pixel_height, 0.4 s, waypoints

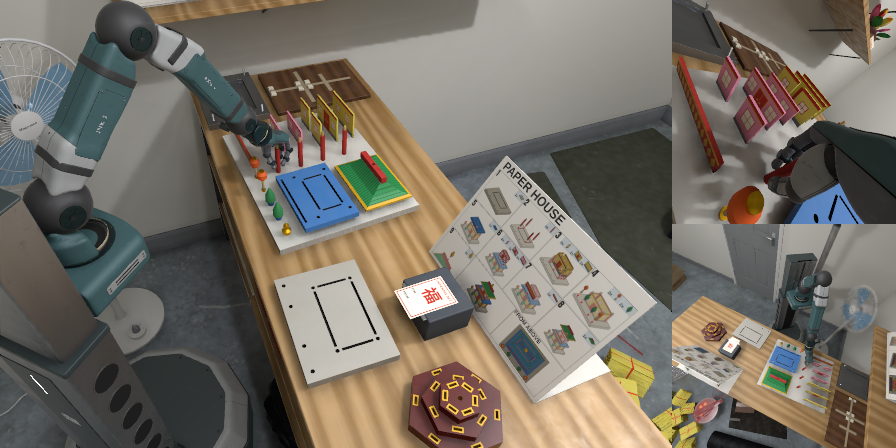R -157 874 1090, 0 100 0, 66 0 75, 10, tips 15 34 124, 24 58 126, 6 60 125. Base. Camera 928, 1 72 70, 100 -1 0

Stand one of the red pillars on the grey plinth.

R276162054500500500495t501503499i500497499m500498500 B500500500
